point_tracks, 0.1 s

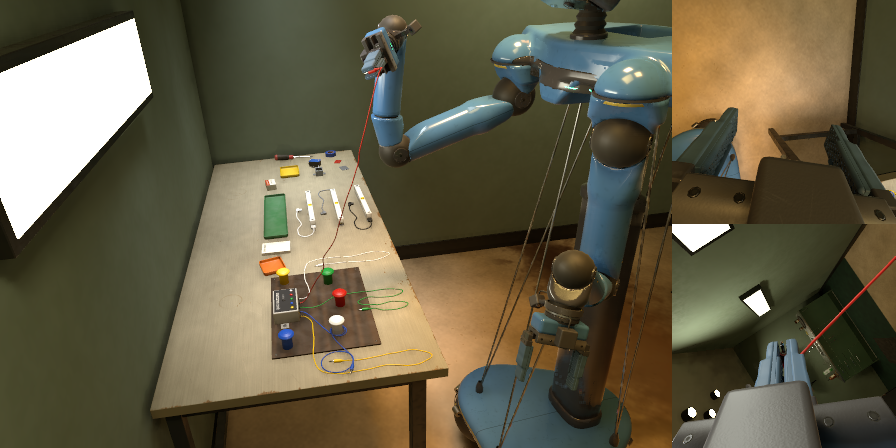R 77 -344 1152, -30 66 -69, 45 73 51, 7. L 417 304 1017, -18 97 14, -98 -18 -3, 94. Base. Camera 1706, -7 -89 -46
0: (382.2, 47.0, 1.235)
1: (367.0, 64.4, 1.145)
2: (372.1, 75.1, 1.159)
10: (559.9, 319.2, 1.001)
11: (517.4, 371.8, 1.016)
12: (573.3, 381.6, 1.019)
base: (0.000, 0.000, 0.000)

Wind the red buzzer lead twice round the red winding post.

0: (383.1, 55.8, 1.196)
1: (369.0, 77.5, 1.109)
2: (372.8, 85.4, 1.120)
10: (560.0, 319.3, 1.001)
11: (517.4, 371.8, 1.016)
12: (573.4, 381.6, 1.019)
